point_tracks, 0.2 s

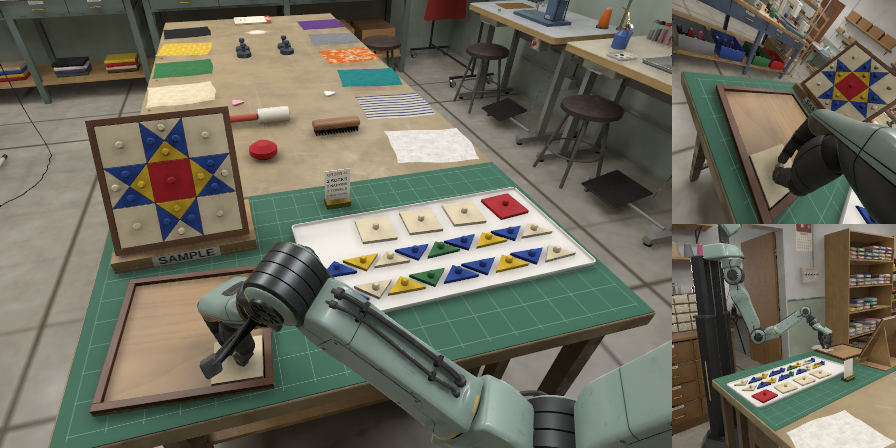R -152 197 629, 0 78 63, -71 -44 55, 0, tips 20 45 148, 22 72 150, 8 55 76, -13 51 68. Base. Camera 583, 0 -78 -63
0: (222.3, 298.9, 0.554)
1: (239.8, 354.7, 0.624)
2: (232.3, 346.7, 0.635)
3: (0.020, 0.045, 0.148)
4: (0.022, 0.072, 0.150)
5: (0.008, 0.055, 0.076)
6: (-0.013, 0.051, 0.068)
base: (0.000, 0.000, 0.000)

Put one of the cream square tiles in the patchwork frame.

0: (223.8, 300.3, 0.554)
1: (241.1, 355.9, 0.623)
2: (233.6, 347.9, 0.634)
3: (0.021, 0.053, 0.146)
4: (0.023, 0.064, 0.147)
5: (0.008, 0.054, 0.076)
